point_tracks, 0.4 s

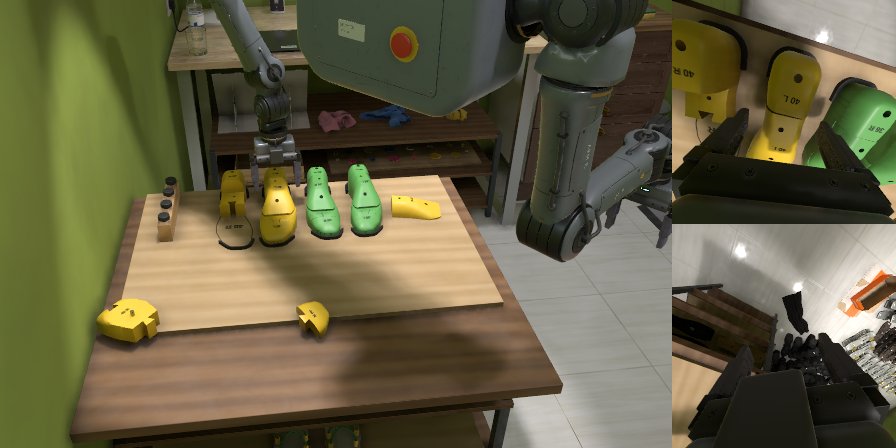R 607 13 1293, 1 83 55, 73 37 -57, 94. L -151 -105 1623, 1 84 55, 98 -11 16, 94. Base. Camera 892, -1 -83 -55
0: (650.6, 177.8, 1.226)
1: (607.4, 219.1, 1.325)
2: (663.7, 240.5, 1.260)
10: (273.0, 138.9, 1.557)
11: (298.0, 179.4, 1.632)
12: (253.4, 184.1, 1.614)
base: (0.000, 0.000, 0.000)

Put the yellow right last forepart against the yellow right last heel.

0: (650.5, 177.9, 1.226)
1: (607.3, 219.1, 1.325)
2: (663.6, 240.5, 1.260)
10: (256.5, 138.6, 1.486)
11: (276.7, 175.4, 1.586)
12: (239.1, 190.7, 1.521)
